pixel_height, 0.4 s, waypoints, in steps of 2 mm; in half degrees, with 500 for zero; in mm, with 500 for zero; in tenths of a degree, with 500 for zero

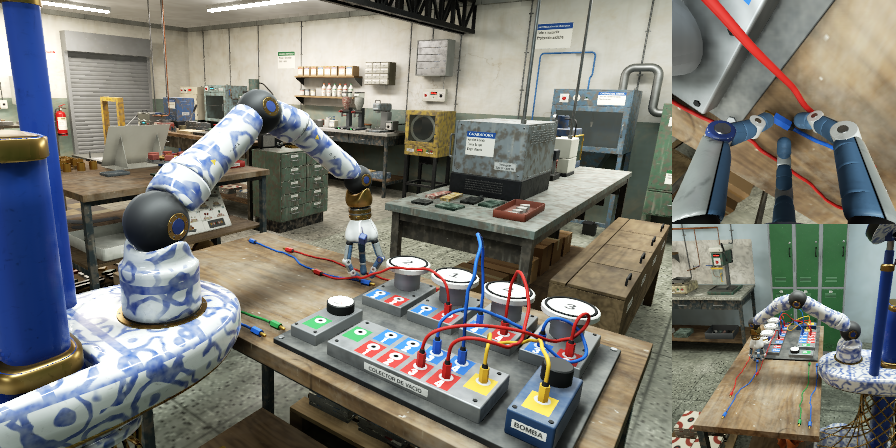R 88 464 1214, 10 99 -6, -86 12 50, 28, tips 0 -22 147, 19 11 147, -19 11 147. Base. Camera 1363, 1 26 96, 100 -3 0

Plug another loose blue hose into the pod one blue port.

R366276442501501501501t500500500i501500500m499500500 B500500500
